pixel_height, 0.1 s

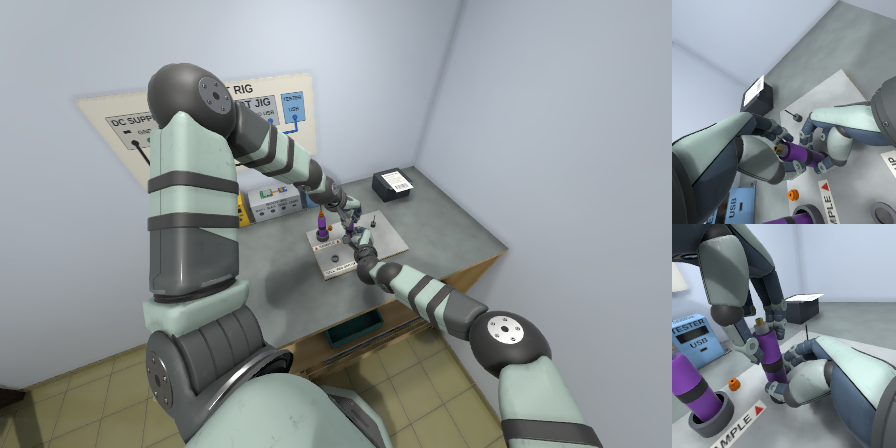R 45 568 474, -61 50 62, 71 0 70, 17, tips 13 25 104, 20 53 105, 5 55 105, -8 36 47. L 43 512 475, -1 100 -1, -70 -1 -72, 27, tips 14 -20 105, 20 -60 105, 5 -59 106, -9 -34 53. Base. Head 39 47. Camera 612, 0 74 68, 100 0 0

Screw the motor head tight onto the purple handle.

R349234041500500500485t502528488i498484494m499488496r500500500 L349221100500446500500t499500500i500501500m500500500r500500502 B500500500 E499500
